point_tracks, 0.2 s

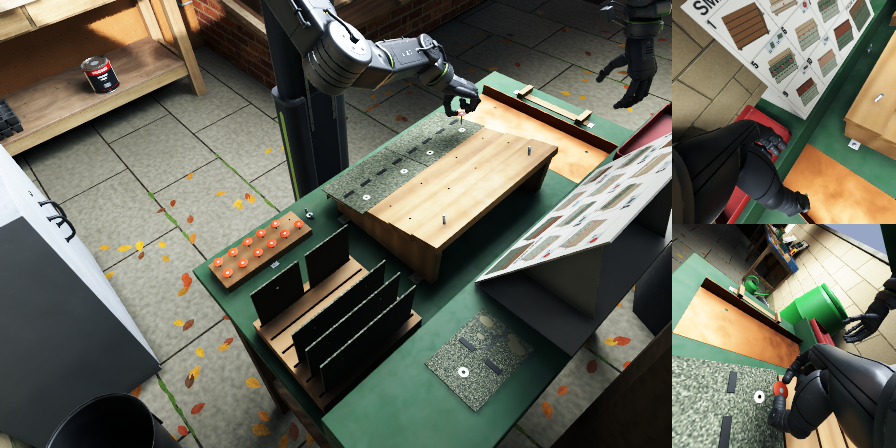R 310 -266 1094, 19 74 64, 98 -20 -6, 8, tips 14 24 90, 15 53 92, 5 38 55, -8 35 50, -18 34 45. L 588 -285 956, -15 42 90, -34 -87 35, 60, tips 12 -3 105, 18 -75 105, 3 -76 105, -10 -76 102, -23 -76 91. Base. Camera 1625, -8 -64 -76
0: (460.8, 67.3, 1.017)
1: (455.6, 115.8, 1.095)
2: (467.1, 113.3, 1.093)
3: (0.014, 0.024, 0.090)
4: (0.015, 0.053, 0.092)
5: (0.005, 0.038, 0.055)
6: (-0.008, 0.035, 0.050)
7: (-0.018, 0.034, 0.045)
10: (653.8, 46.7, 0.848)
11: (599.4, 75.9, 0.970)
12: (620.3, 104.6, 0.942)
13: (0.012, -0.003, 0.105)
14: (0.018, -0.075, 0.105)
15: (0.003, -0.076, 0.105)
16: (-0.010, -0.076, 0.102)
17: (-0.023, -0.076, 0.091)
base: (0.000, 0.000, 0.000)

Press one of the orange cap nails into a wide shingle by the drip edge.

0: (462.8, 70.1, 1.023)
1: (459.3, 117.6, 1.102)
2: (467.4, 115.8, 1.100)
3: (0.014, 0.027, 0.089)
4: (0.016, 0.049, 0.090)
6: (-0.008, 0.034, 0.050)
10: (653.6, 46.8, 0.848)
11: (599.3, 75.9, 0.970)
12: (620.1, 104.6, 0.942)
13: (0.013, -0.004, 0.105)
17: (-0.023, -0.078, 0.091)
